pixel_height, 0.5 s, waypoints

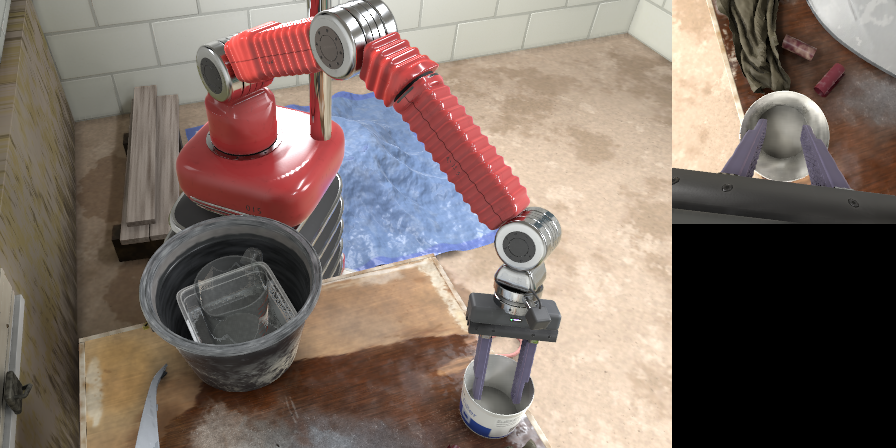R 265 849 499, -4 94 -34, -99 0 12, 50. Camera 917, 0 69 72, 100 -1 0

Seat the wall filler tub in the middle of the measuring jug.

R493401047500501500515
